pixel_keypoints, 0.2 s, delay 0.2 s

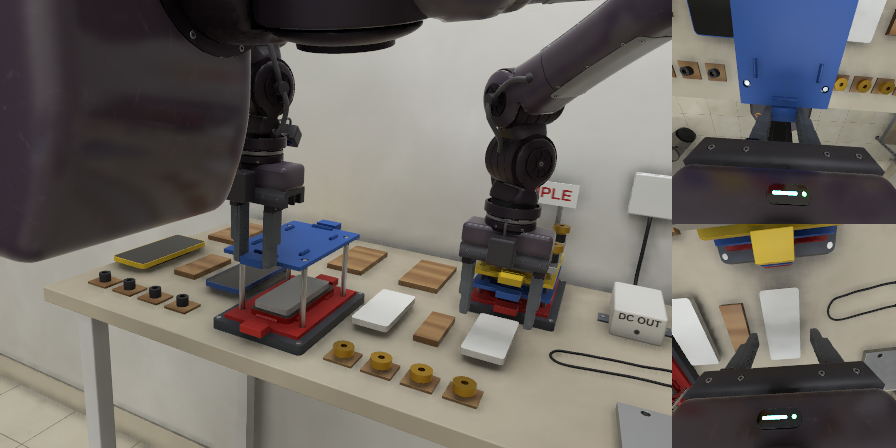R 218 118 721, -6 96 27, 89 18 -43, 74. L -103 38 677, -6 96 27, 88 18 -43, 33. Base. Camera 354, 6 -96 -28

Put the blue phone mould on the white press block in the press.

R667533514621644513690670514 L421457519425594530413588508 B500500500
